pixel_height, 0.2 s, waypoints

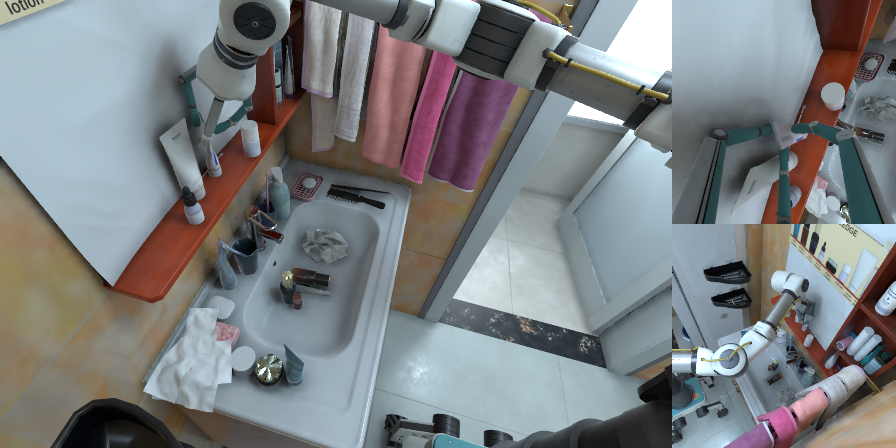R -215 376 549, -45 84 31, 75 54 -38, 26, tips 0 -19 200, 17 10 199, -17 10 200. Base. Camera 895, 5 75 66, 100 -6 0

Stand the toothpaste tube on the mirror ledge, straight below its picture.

R205130517500500500499t500502500i499500500m501499500
